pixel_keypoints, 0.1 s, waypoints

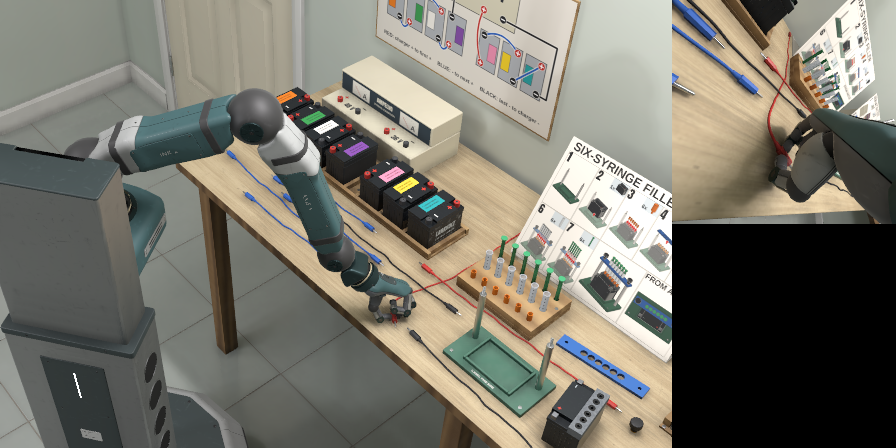R 126 210 1899, 10 88 46, 96 -21 18, 1, tips 19 35 105, 19 57 107, 6 45 63. Base. Camera 2226, 2 -73 -68

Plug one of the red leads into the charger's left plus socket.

R541571516555649500560645501t499502499i501495498m500500500 B500500500
